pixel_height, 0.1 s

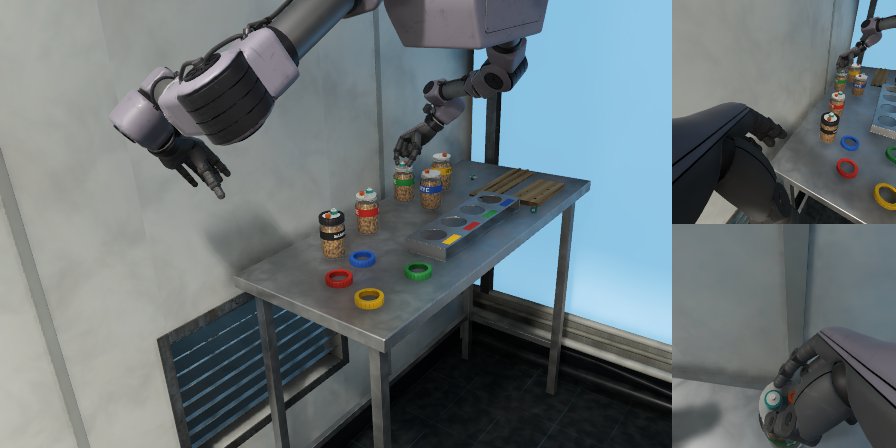R 175 561 1764, -35 81 -47, -66 15 74, 15, tips 15 25 125, 22 66 126, 5 43 66, -12 42 59, -27 39 54. L -250 366 1090, 49 87 7, 15 0 -99, 96, tips 15 12 123, 26 -105 124, 5 -106 125, -16 -106 122, -40 -102 103. Base. Camera 687, -3 39 92, 100 7 0

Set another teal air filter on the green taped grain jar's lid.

R403160129t500501500i500505500m500500506r500499505l500499504 L220182321t500500500 B500500500
